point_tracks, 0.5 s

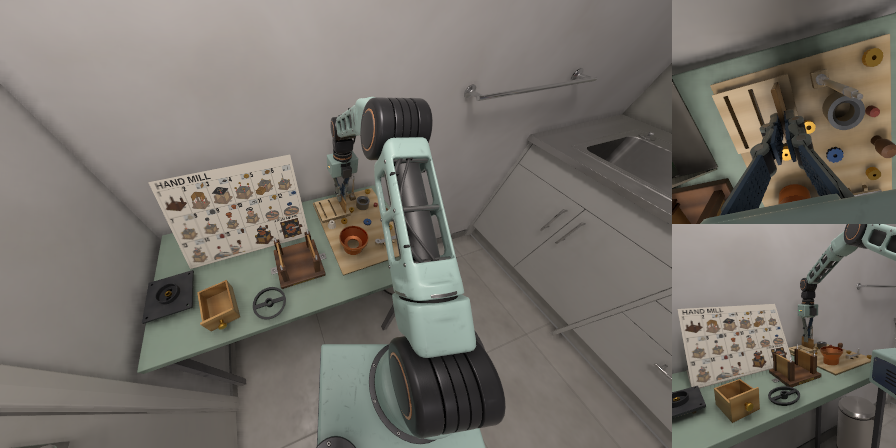R 21 -111 892, 0 63 77, 94 -27 22, 5. Base. Camera 690, 0 -64 -77
0: (341.0, 170.4, 0.799)
1: (337.4, 195.8, 0.889)
2: (343.3, 194.3, 0.894)
base: (0.000, 0.000, 0.000)

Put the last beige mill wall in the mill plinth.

0: (340.8, 166.1, 0.784)
1: (337.8, 192.2, 0.874)
2: (342.6, 191.0, 0.879)
